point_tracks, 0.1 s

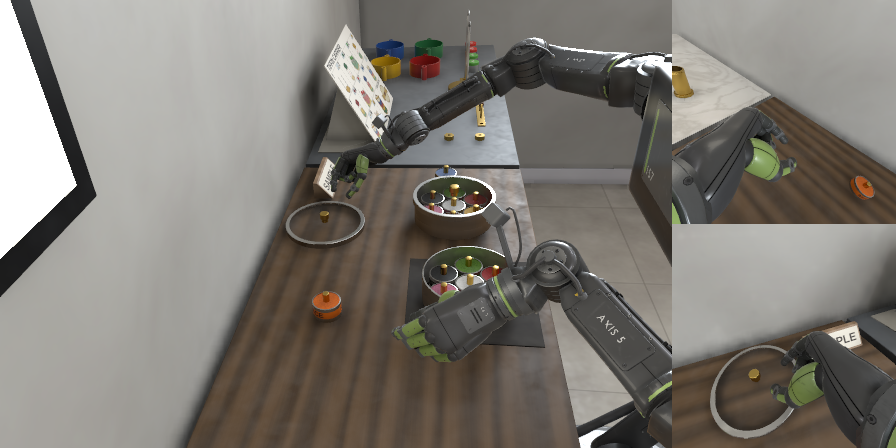R 15 -83 1432, -40 92 2, -72 -33 61, 19, tips 15 23 124, 15 71 125, 7 44 74, -10 40 66, -21 39 60. L 104 145 850, -50 28 82, 71 -42 57, 13, tips 15 -27 124, 15 -66 125, 7 -44 74, -10 -40 66, -21 -39 60. Base. Camera 778, -7 -84 -54
0: (361.1, 143.3, 1.429)
1: (347.2, 191.3, 1.420)
2: (335.3, 186.5, 1.444)
3: (0.015, 0.023, 0.124)
4: (0.015, 0.071, 0.125)
5: (0.007, 0.044, 0.074)
6: (-0.010, 0.040, 0.066)
7: (-0.021, 0.039, 0.060)
10: (463.6, 310.9, 0.751)
11: (414.6, 317.9, 0.860)
12: (399.8, 329.8, 0.841)
13: (0.015, -0.027, 0.124)
14: (0.015, -0.066, 0.125)
15: (0.007, -0.044, 0.074)
16: (-0.010, -0.040, 0.066)
17: (-0.021, -0.039, 0.060)
base: (0.000, 0.000, 0.000)

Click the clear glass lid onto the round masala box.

0: (360.8, 143.9, 1.429)
1: (346.9, 191.9, 1.420)
2: (335.0, 187.0, 1.444)
5: (0.006, 0.043, 0.073)
7: (-0.022, 0.039, 0.060)
10: (463.3, 311.1, 0.752)
11: (414.4, 317.9, 0.860)
12: (399.5, 329.9, 0.841)
